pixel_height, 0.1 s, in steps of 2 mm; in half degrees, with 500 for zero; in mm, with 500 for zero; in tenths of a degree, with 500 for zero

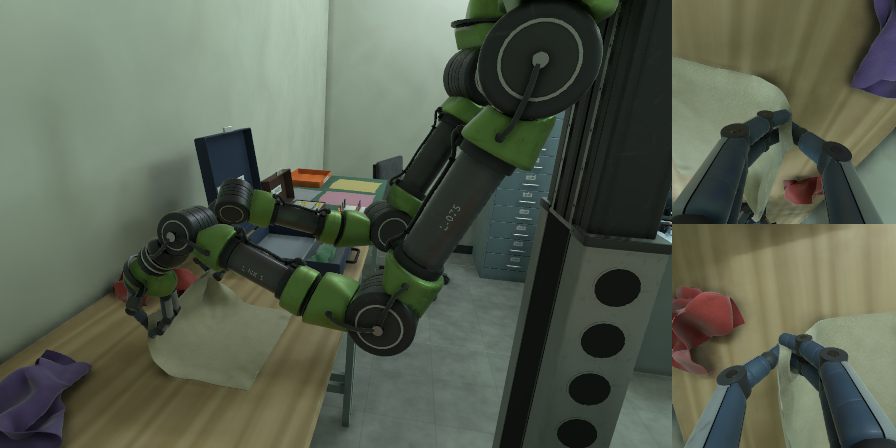R -277 447 935, -3 96 28, 97 10 -24, 0, tips 0 -2 144, 12 3 147, -12 4 147. L -325 447 695, -10 98 17, -99 -11 3, 0, tips 0 3 145, 12 -1 146, -12 -4 146. Base. Camera 1356, 1 31 95, 100 -5 0

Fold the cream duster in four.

R207275451500500495500t500529480i500476486m500475485 L144328451501500494500t500470480i500523487m500523487 B500500500
